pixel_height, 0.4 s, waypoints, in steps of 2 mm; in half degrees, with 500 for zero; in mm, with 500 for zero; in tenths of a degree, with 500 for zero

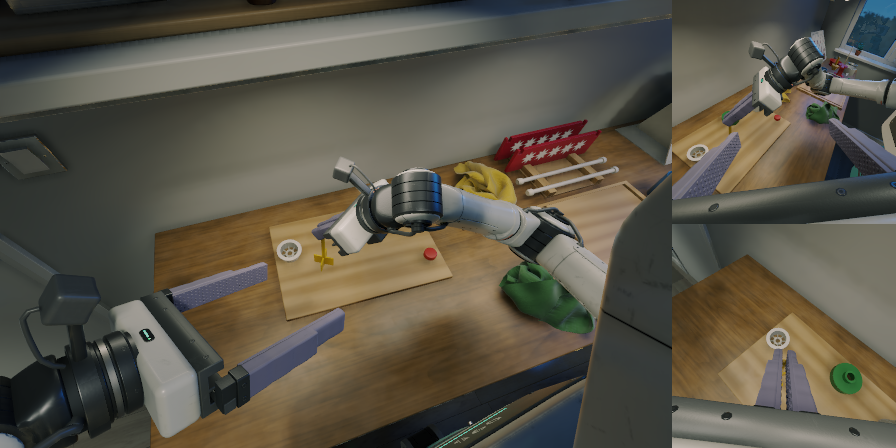R -23 503 358, -50 79 36, 59 0 81, 6. L -50 350 155, 69 44 57, 72 -35 -60, 128. Base. Camera 1539, 1 80 60, 100 -1 0

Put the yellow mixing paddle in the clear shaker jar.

R360191548505535503498 L291294595 B500500500
